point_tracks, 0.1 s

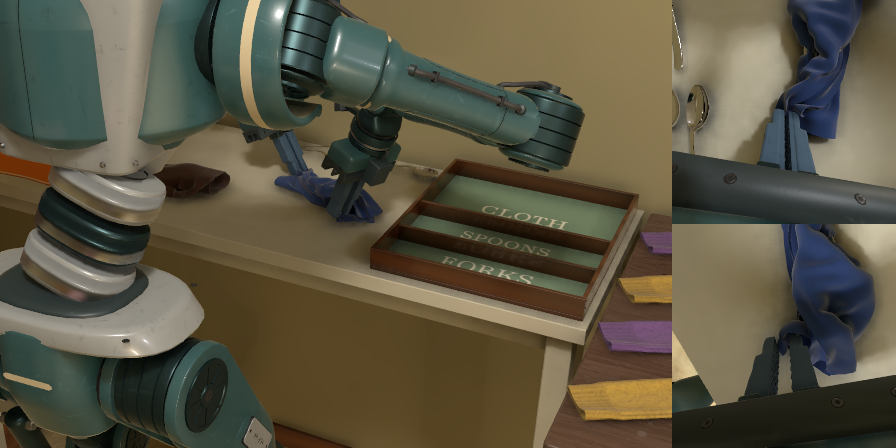R 6 -27 1538, -34 75 57, 69 -22 69, 13. L -63 -92 1681, 41 89 22, -69 45 -57, 2. Base. Camera 719, 1 -89 -46
0: (367.2, 142.9, 1.470)
1: (331.2, 207.7, 1.527)
2: (346.0, 203.3, 1.550)
10: (266.5, 101.1, 1.655)
11: (292.1, 170.2, 1.675)
12: (301.7, 164.6, 1.687)
base: (0.000, 0.000, 0.000)

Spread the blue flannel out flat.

0: (368.5, 140.8, 1.467)
1: (331.2, 206.1, 1.522)
2: (348.2, 201.1, 1.548)
10: (266.4, 101.8, 1.655)
11: (292.0, 170.9, 1.675)
12: (301.9, 165.0, 1.688)
